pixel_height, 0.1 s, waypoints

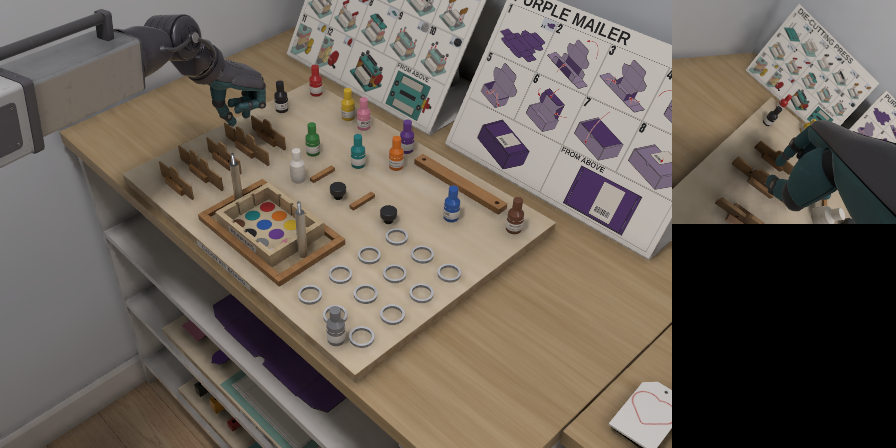R -190 775 1153, 0 100 -1, 75 0 67, 0, tips 21 34 122, 21 65 122, 5 29 74, -9 31 82, -18 33 72. Base. Camera 868, -2 67 75, 100 3 0

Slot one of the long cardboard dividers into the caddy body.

R240120083500500500501t500499501i500498500m500500501r500500500l500500500 B500500500
